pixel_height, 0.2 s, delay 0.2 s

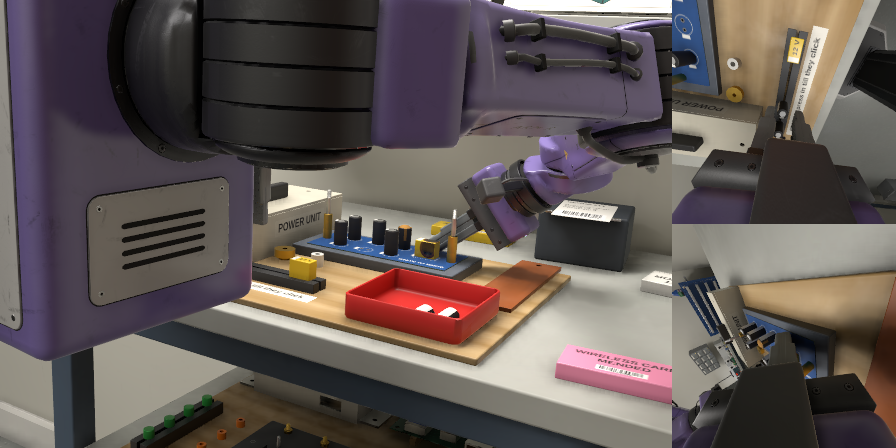R 147 250 979, -67 63 40, 54 78 -32, 0. L -97 208 900, 1 100 1, -52 1 -86, 26. Base. Camera 288, 1 23 97, 100 -5 0

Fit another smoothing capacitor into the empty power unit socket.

R437252025499500498500 L244216078500500501500 B500500500
